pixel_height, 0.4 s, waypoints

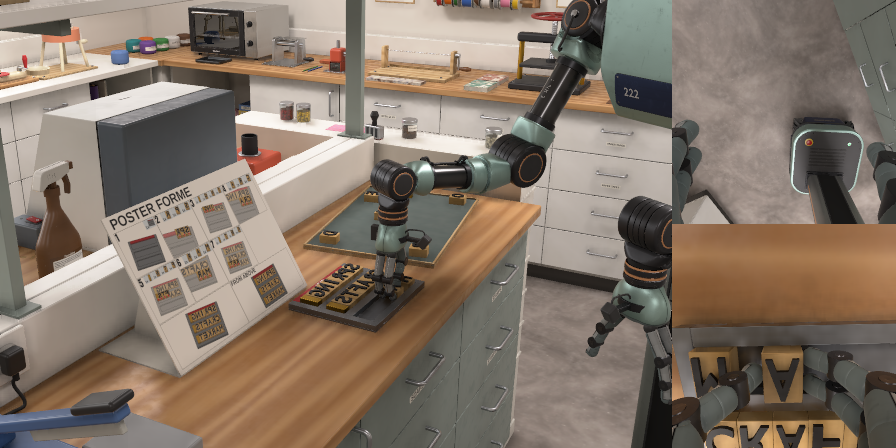R 116 734 1544, 1 100 0, -46 0 -89, 29, tips 0 -24 146, 12 22 147, -12 22 147. L 448 653 1090, 0 100 0, -53 0 85, 126, tips 0 75 145, 12 -74 147, -12 -74 147. Base. Camera 760, 0 36 93, 100 0 0

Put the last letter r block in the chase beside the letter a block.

R392274055500499500505t500498500i500502500m500503500 B500500500
